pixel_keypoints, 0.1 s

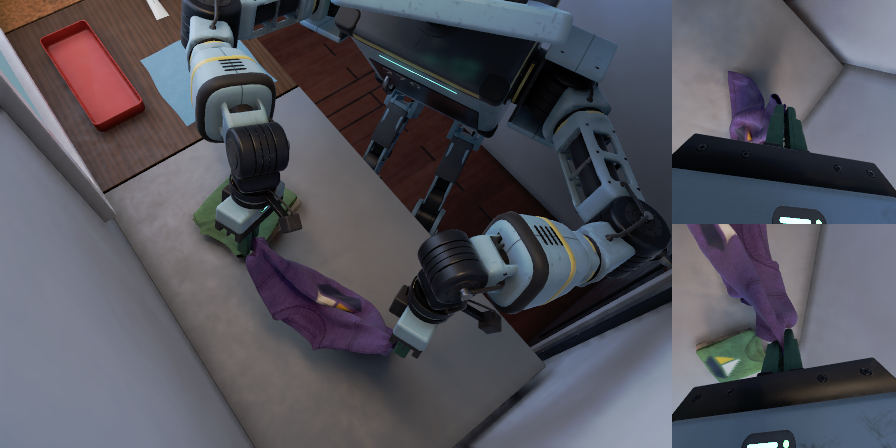R -149 34 846, -20 65 73, -51 57 -65, 4. L 105 189 786, -19 65 73, -51 57 -64, 4. Base. Camera 1827, 2 -43 -90

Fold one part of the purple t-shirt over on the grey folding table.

R415433469410511465399526458 L598603465565684457570671456 B500500500
